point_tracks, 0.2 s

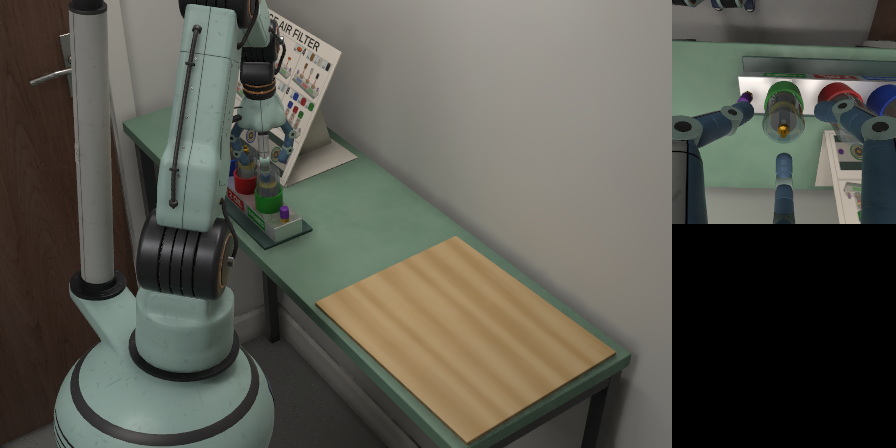R -135 -115 1853, 1 81 59, -11 -58 81, 64, tips 0 -40 146, 35 20 146, -34 20 147. Base. Camera 1991, -1 -81 -59
0: (259.6, 106.0, 1.783)
1: (264.4, 174.1, 1.819)
2: (262.1, 150.4, 1.887)
3: (0.000, -0.040, 0.146)
4: (0.035, 0.020, 0.146)
5: (-0.034, 0.020, 0.147)
base: (0.000, 0.000, 0.000)

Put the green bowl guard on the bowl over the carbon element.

0: (251.8, 84.6, 1.750)
1: (256.7, 154.6, 1.786)
2: (254.7, 131.3, 1.854)
5: (-0.035, 0.020, 0.147)
